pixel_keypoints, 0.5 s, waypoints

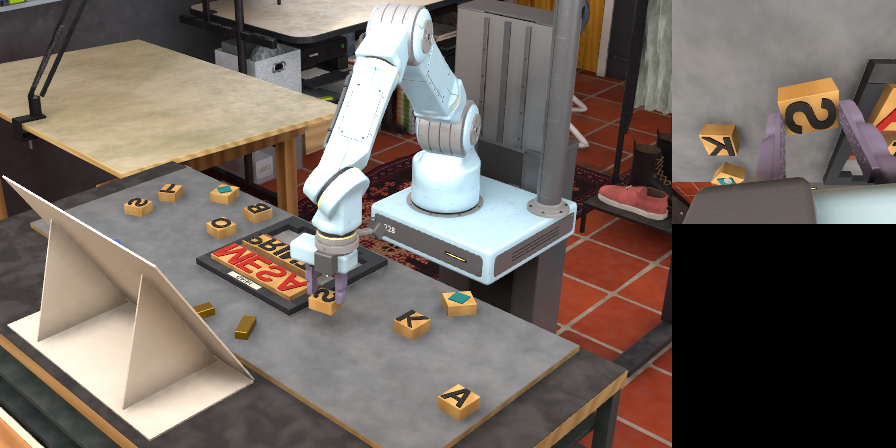R 2 115 1490, 1 89 45, -85 -23 48, 43. Base. Camera 855, -1 -89 -45

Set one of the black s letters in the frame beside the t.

R496459560512550572482557543 B500500500
